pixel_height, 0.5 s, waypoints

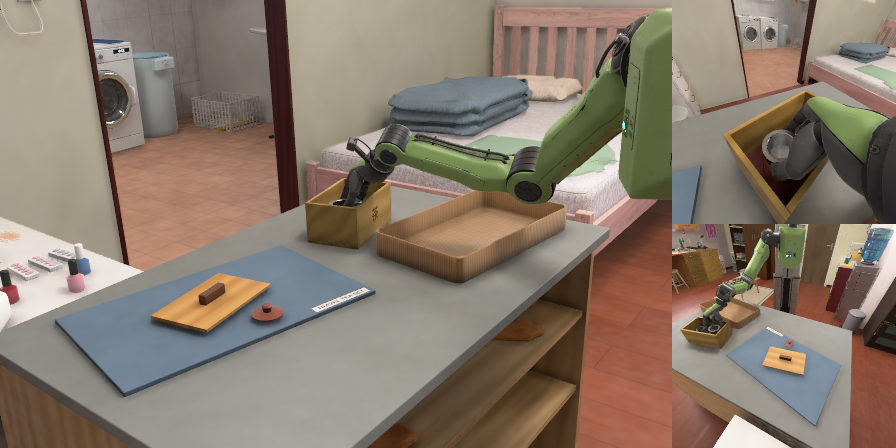R -8 532 1529, -48 88 -2, -5 0 100, 28, tips 15 16 124, 15 75 125, 6 45 63, -11 44 56. Base. Camera 608, -2 35 94, 100 5 0

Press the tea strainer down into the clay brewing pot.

R342206075500500500510t500492500i500509500m500500502r500499502
